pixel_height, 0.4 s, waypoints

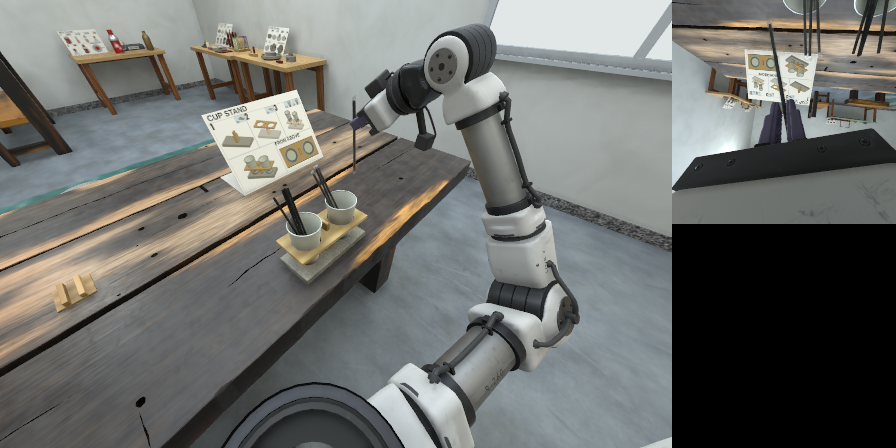R 47 190 511, -48 58 66, -62 31 -72, 9. Base. Camera 562, 0 68 73, 100 0 0

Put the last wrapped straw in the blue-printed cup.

R346166261463505512491 B500500500
